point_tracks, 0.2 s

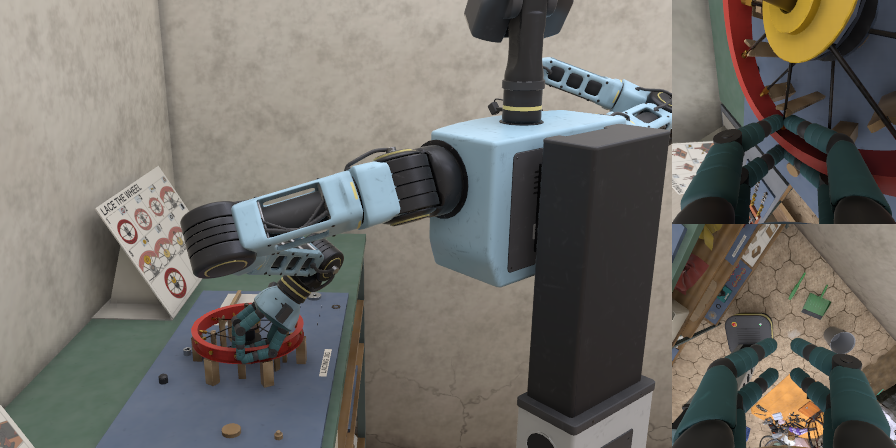R 408 -138 1589, 2 95 30, 80 -19 56, 13, tips 19 -14 131, 19 15 131, -19 15 131, -19 -14 131. L -169 230 1281, -63 77 1, 72 59 36, 0, tips 19 7 129, 19 -8 130, -19 -5 129, -19 6 129. Base. Camera 683, -2 -95 -30
0: (520.5, 107.4, 1.553)
1: (512.7, 162.2, 1.580)
2: (522.3, 160.1, 1.598)
3: (0.019, -0.014, 0.131)
4: (0.019, 0.015, 0.131)
5: (-0.019, 0.015, 0.131)
6: (-0.019, -0.014, 0.131)
10: (283.2, 299.2, 1.280)
11: (245.4, 353.6, 1.284)
12: (236.8, 347.8, 1.277)
13: (0.019, 0.007, 0.129)
14: (0.019, -0.008, 0.130)
15: (-0.019, -0.005, 0.129)
16: (-0.019, 0.006, 0.129)
base: (0.000, 0.000, 0.000)

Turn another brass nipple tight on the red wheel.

0: (520.8, 107.3, 1.553)
1: (512.9, 162.1, 1.579)
2: (522.5, 160.0, 1.598)
4: (0.019, 0.014, 0.131)
5: (-0.019, 0.014, 0.130)
10: (274.1, 293.0, 1.275)
11: (245.2, 352.3, 1.283)
12: (235.5, 347.5, 1.278)
13: (0.019, -0.003, 0.123)
14: (0.019, 0.014, 0.118)
15: (-0.019, 0.014, 0.118)
16: (-0.019, -0.012, 0.118)
